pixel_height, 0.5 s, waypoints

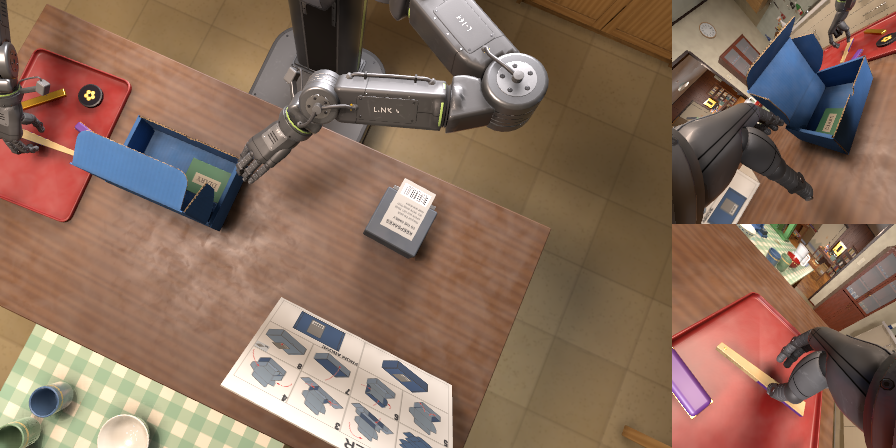R -660 994 320, 0 100 0, -36 0 -93, 30, tips 12 18 104, 19 60 105, 5 61 105, -8 34 55, -18 33 50. L -136 871 244, -18 98 -11, 84 21 51, 81, tips 13 11 103, 18 -88 104, 4 -89 105, -10 -90 102, -24 -87 86. Base. Camera 1047, 1 99 13, 100 -1 0

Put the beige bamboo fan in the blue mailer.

R045142015500500500501t500500500i500500501m500500500r500500499l500500500 L262156176t500500500i501498499m500501500r500500500l500499499 B500500500
